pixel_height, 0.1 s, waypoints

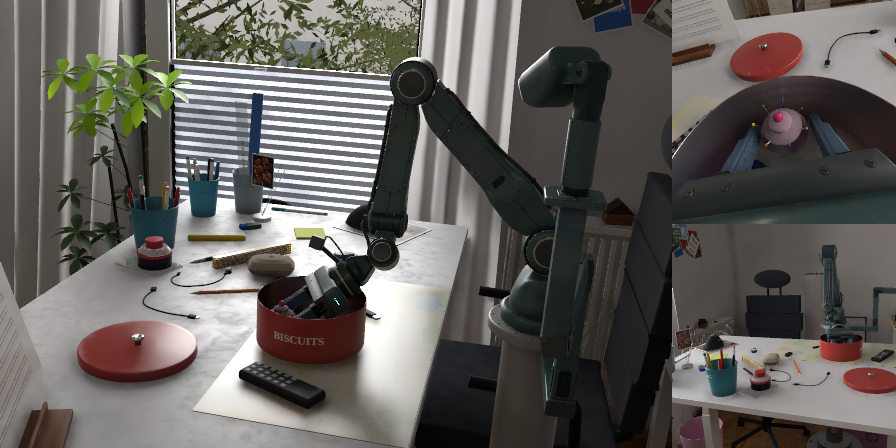R -68 618 1316, -81 57 -15, -19 0 98, 68. Camera 658, 2 31 95, 100 -5 0

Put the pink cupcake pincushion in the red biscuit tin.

R280321039500500500504
